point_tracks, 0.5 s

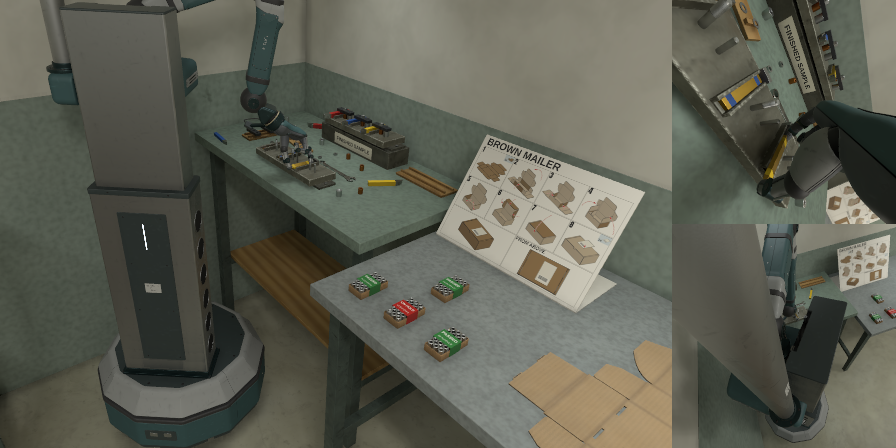R -111 -189 1607, 22 96 16, 79 -27 55, 43, tips 15 8 124, 15 88 125, 6 45 62. Base. Camera 1536, 4 -87 -50
0: (289.9, 123.1, 1.588)
1: (290.4, 163.9, 1.589)
2: (307.4, 159.7, 1.624)
3: (0.015, 0.008, 0.124)
4: (0.015, 0.088, 0.125)
5: (0.006, 0.045, 0.062)
base: (0.000, 0.000, 0.000)

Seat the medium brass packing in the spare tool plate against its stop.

0: (289.9, 118.4, 1.580)
1: (292.4, 158.9, 1.585)
2: (305.4, 155.8, 1.612)
3: (0.015, 0.022, 0.124)
4: (0.016, 0.074, 0.125)
